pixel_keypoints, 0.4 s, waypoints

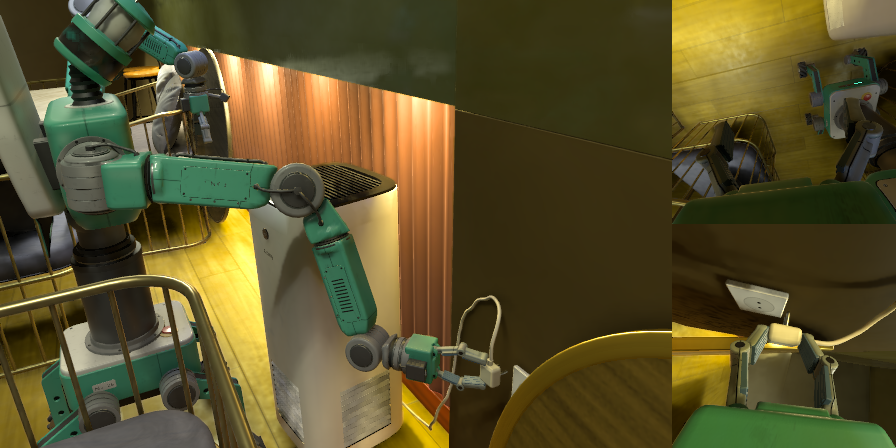R 259 263 972, 90 10 -42, -7 -93 -37, 39. L -400 -257 1635, 6 92 38, 42 32 -85, 116. Base. Camera 1156, -6 -92 -38

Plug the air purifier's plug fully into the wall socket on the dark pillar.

R593728499657767496658733500 L361312500 B500500500
